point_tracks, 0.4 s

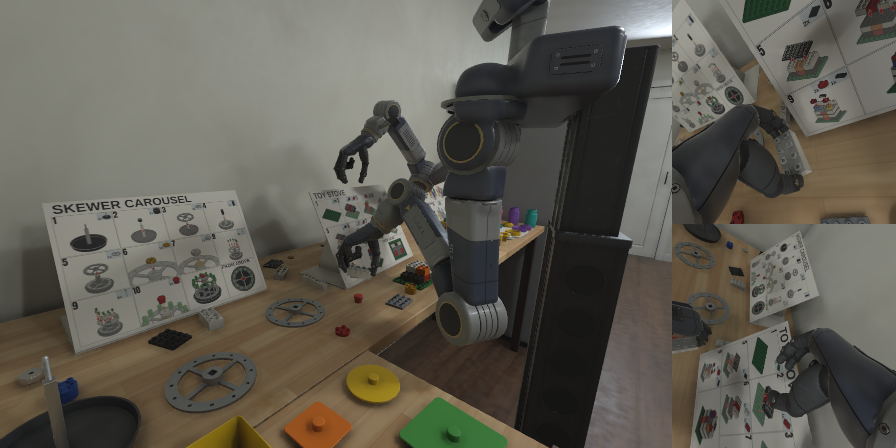R 52 -140 982, -2 98 21, -95 5 -32, 38, tips 15 20 125, 24 73 126, 6 73 126, -10 40 66, -22 39 59. L 63 120 847, -2 98 22, 91 11 -39, 57, tips 15 -10 125, 24 -82 126, 6 -82 125, -10 -43 56, -22 -42 51. Base. Camera 373, 2 -98 -21
0: (353.0, 137.9, 0.957)
1: (360.4, 177.9, 0.991)
2: (343.0, 178.0, 0.973)
3: (0.015, 0.020, 0.125)
4: (0.024, 0.073, 0.126)
5: (0.006, 0.073, 0.126)
6: (-0.010, 0.040, 0.066)
7: (-0.022, 0.039, 0.059)
10: (360.2, 224.0, 0.821)
11: (372.3, 270.2, 0.832)
12: (345.0, 265.4, 0.863)
13: (0.015, -0.010, 0.125)
14: (0.024, -0.082, 0.126)
15: (0.006, -0.082, 0.125)
16: (-0.010, -0.043, 0.056)
17: (-0.022, -0.042, 0.051)
base: (0.000, 0.000, 0.000)

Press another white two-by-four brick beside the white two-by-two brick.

0: (353.0, 137.9, 0.956)
1: (360.4, 177.9, 0.991)
2: (342.9, 178.0, 0.973)
6: (-0.010, 0.041, 0.065)
7: (-0.021, 0.039, 0.058)
10: (390.1, 220.4, 0.872)
11: (398.2, 264.1, 0.881)
12: (377.8, 259.7, 0.915)
13: (0.017, -0.044, 0.118)
14: (0.023, -0.065, 0.123)
15: (0.005, -0.064, 0.121)
17: (-0.021, -0.042, 0.051)
